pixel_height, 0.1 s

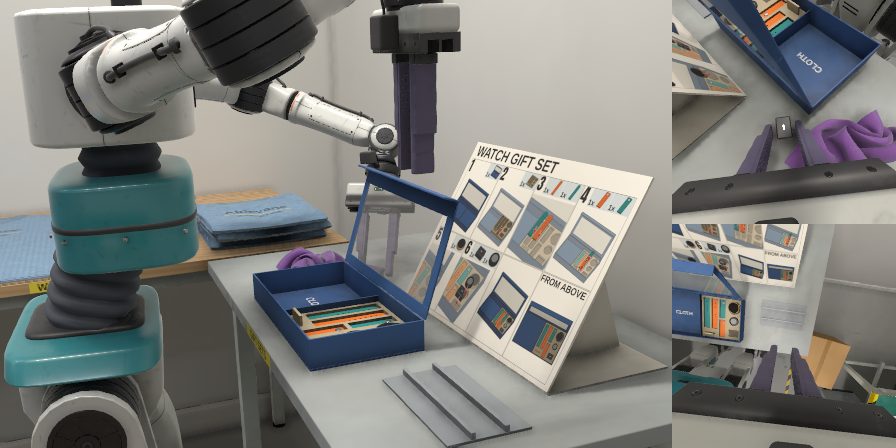R 84 133 843, 0 100 0, 32 0 -95, 26. L 56 422 1377, -13 87 -48, -96 0 26, 42. Base. Camera 447, -1 23 97, 100 4 0

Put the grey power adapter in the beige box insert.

R415160313 L374268025500500500474 B500500500
